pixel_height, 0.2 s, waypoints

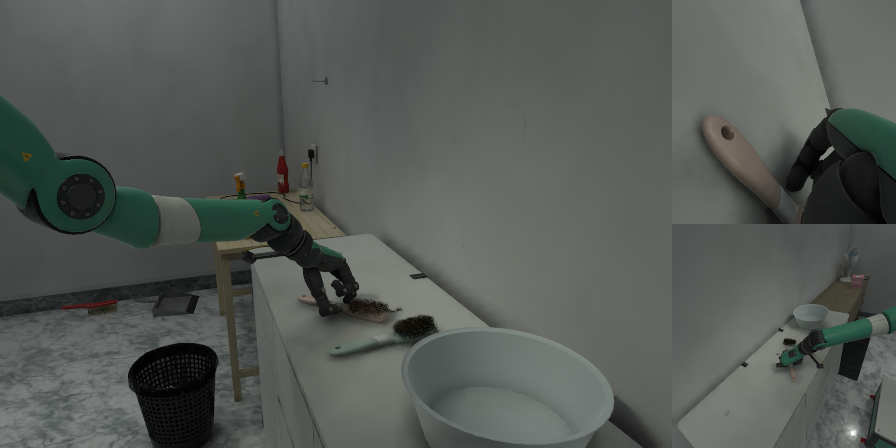R 4 472 975, 39 88 -26, 54 0 84, 19, tips 24 30 133, 26 85 135, 9 54 89. Camera 477, -1 28 96, 100 3 0

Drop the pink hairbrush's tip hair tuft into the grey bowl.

R343308005500500500499t500500500i500500500m500500503
